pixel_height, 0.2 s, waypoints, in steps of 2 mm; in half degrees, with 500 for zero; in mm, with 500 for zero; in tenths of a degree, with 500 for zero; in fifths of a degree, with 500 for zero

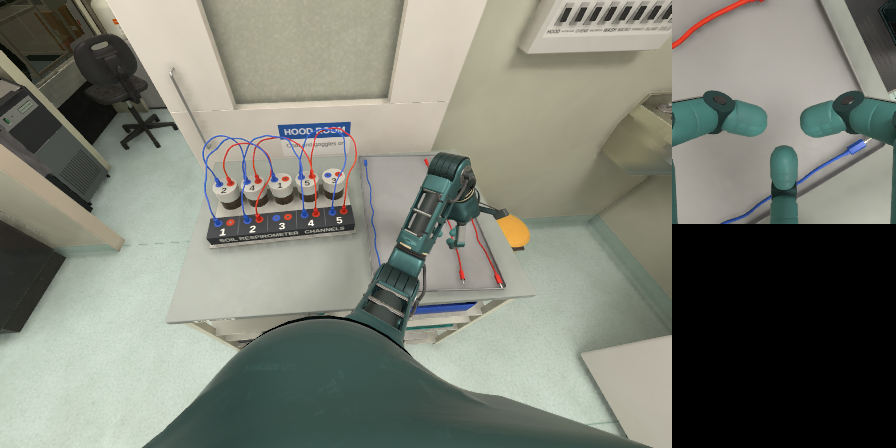R 300 574 362, 5 97 -22, -87 -6 -49, 25, tips 0 -21 137, 18 10 136, -18 10 137. Base. Head -8 54. Camera 1570, 0 81 58, 100 0 0

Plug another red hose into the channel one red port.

R462251468490499503501t500499500i499500500m500500500 B500500500 E501500
